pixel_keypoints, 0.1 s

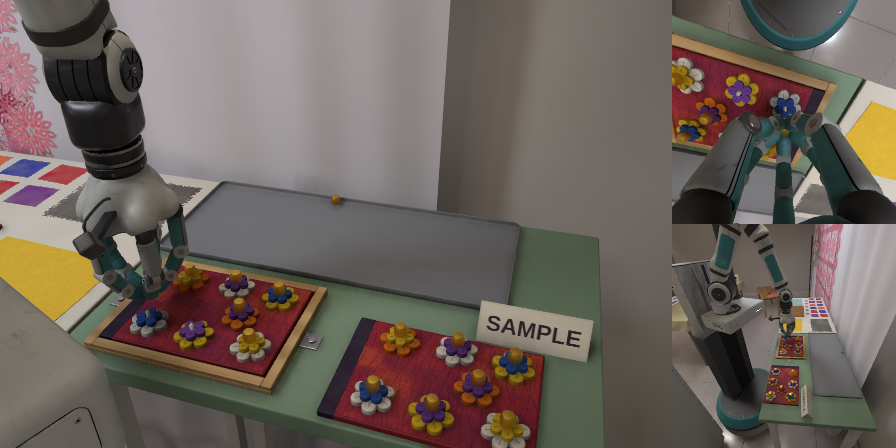R -218 68 707, 3 85 53, -55 -43 72, 9, tips 0 -12 146, 12 -4 147, 8 10 146, -8 10 147, -11 -4 146. Base. Camera 491, -3 -85 -53

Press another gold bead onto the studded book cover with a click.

R285467488311609493305596484t500508496i488504493m493491494r508490493l512504493 B500500500
